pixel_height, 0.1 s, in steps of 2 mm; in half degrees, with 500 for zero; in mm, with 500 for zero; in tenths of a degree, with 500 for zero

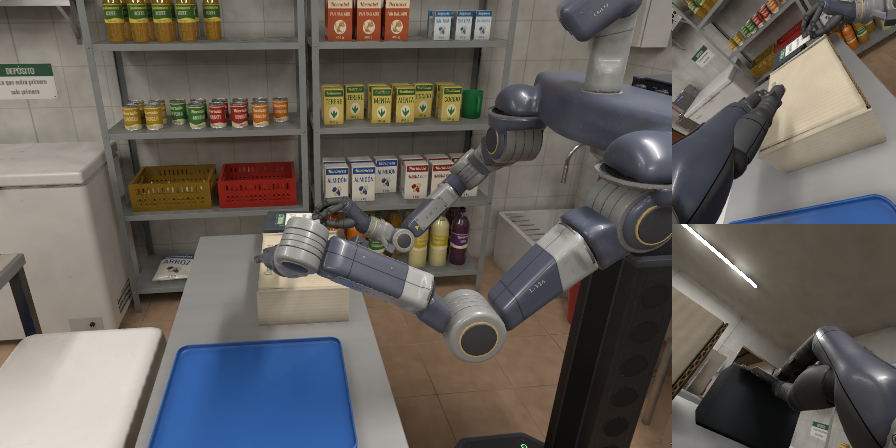R -49 520 1206, -98 17 -5, -17 -99 0, 0, tips 15 41 124, 19 51 126, 4 53 125, -12 52 122, -28 50 110. L -81 502 812, -7 97 22, 29 23 -93, 29, tips 56 -104 74, 27 -144 97, 4 -153 102, -18 -144 98, -39 -121 88. Base. Camera 1496, 0 41 91, 100 0 0

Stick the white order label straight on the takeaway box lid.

R317215491500500499500t505536478i500478488m501490495r501494497l500499500 L292291497500500500501t500500500i500500500m500500500r500501501l499497497 B500500500
